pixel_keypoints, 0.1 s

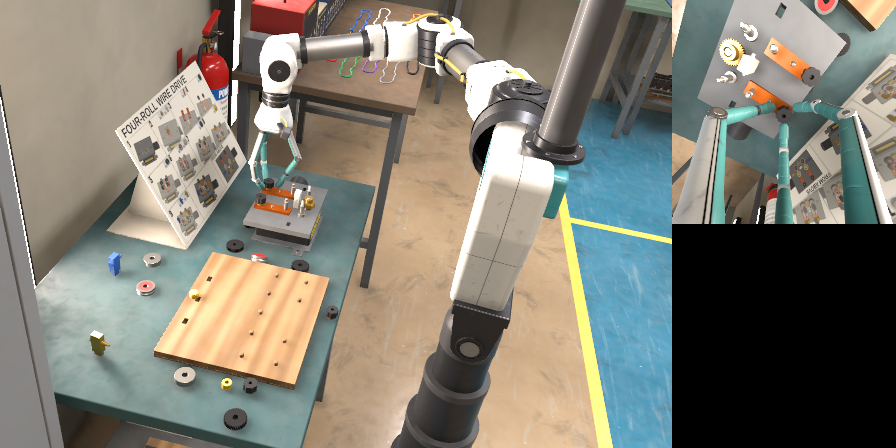R -159 -101 1545, -13 81 57, -98 -18 4, 32, tips 0 -22 200, 19 11 199, -20 11 200. Camera 918, 12 -81 -57

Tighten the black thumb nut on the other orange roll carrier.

R436368500444438501420432500t500500500i500499500m499500500
